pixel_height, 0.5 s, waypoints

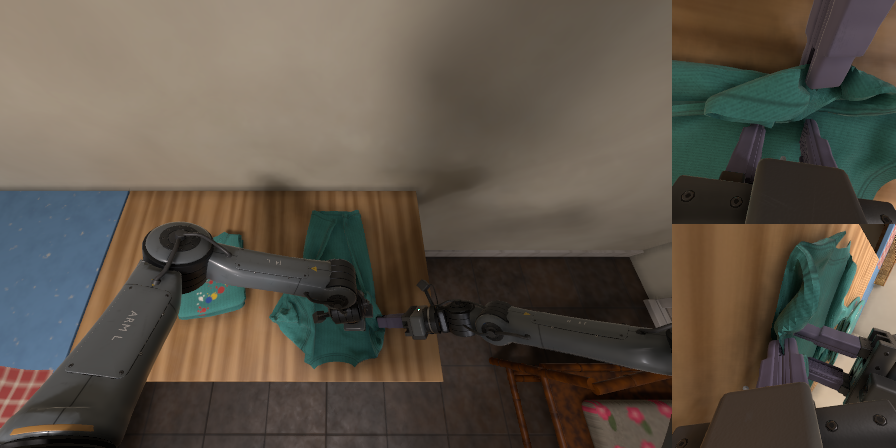R 133 787 50, -84 54 0, -50 -77 -39, 3. L 69 796 69, 22 97 0, 0 0 -100, 36. Base. Head 0 66. Camera 816, 0 91 41, 100 0 0

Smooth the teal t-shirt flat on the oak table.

R382320029500500500498 L361313020500500500490 B500500500
